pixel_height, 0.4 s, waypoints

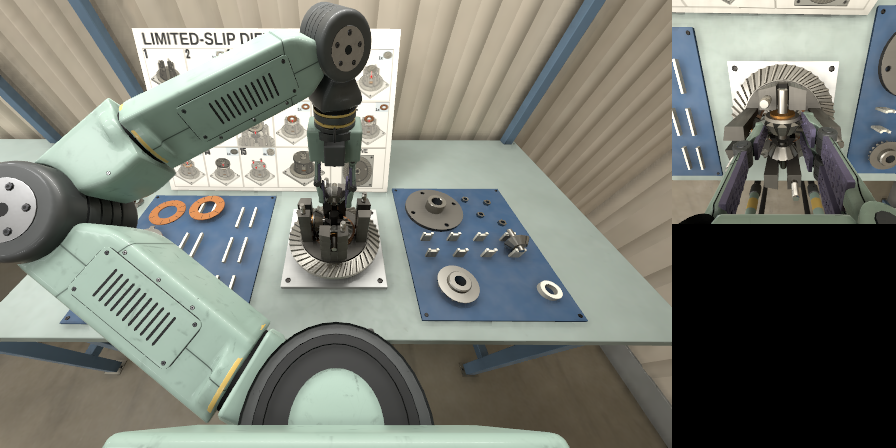R -2 313 342, 0 100 0, 100 0 -1, 41. Base. Head 0 50. Camera 459, 0 77 64, 100 0 0

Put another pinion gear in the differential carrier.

R334204112500500500491
